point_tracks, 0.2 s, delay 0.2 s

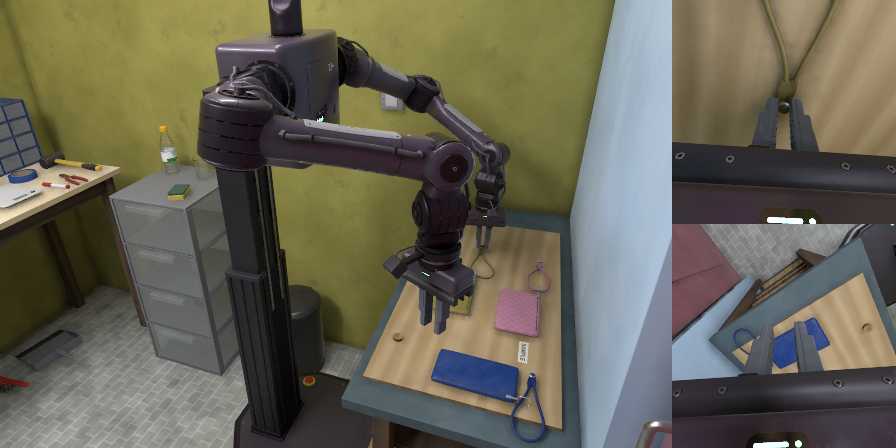R 163 164 795, 4 88 47, -63 -34 70, 20. L 449 61 1454, 5 89 46, -98 -6 21, 12. Base. Camera 1650, -4 -88 -47
0: (436.0, 259.9, 0.739)
1: (441.4, 326.3, 0.781)
2: (423.1, 314.9, 0.809)
10: (485.3, 207.7, 1.399)
11: (476.1, 242.6, 1.457)
12: (486.8, 243.3, 1.451)
base: (0.000, 0.000, 0.000)

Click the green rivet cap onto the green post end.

0: (436.1, 260.0, 0.738)
1: (441.4, 326.5, 0.781)
2: (423.1, 315.0, 0.808)
10: (485.1, 209.2, 1.401)
11: (477.8, 244.1, 1.458)
12: (484.6, 244.5, 1.454)
